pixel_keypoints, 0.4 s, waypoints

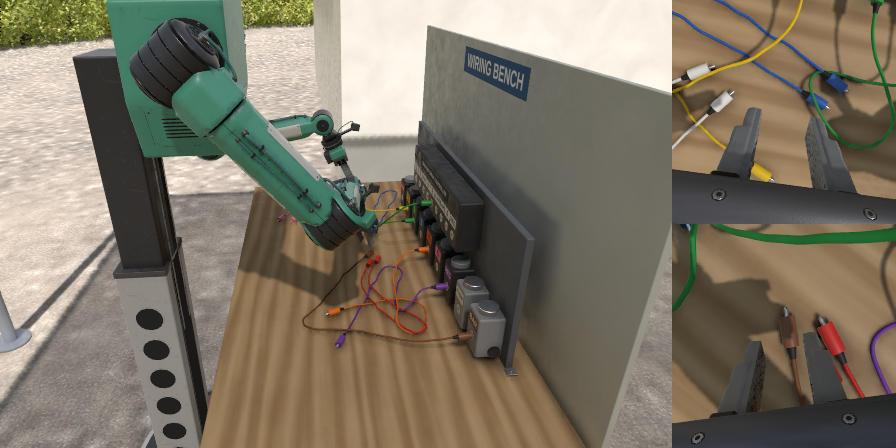R 89 48 1482, 29 67 68, 77 26 -58, 30. L 47 -161 1659, 43 80 42, 8 43 -90, 35. Base. Camera 755, -2 -90 -44

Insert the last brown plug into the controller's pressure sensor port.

R522502519526538518538545518 L498383500514432500512424500 B500500500
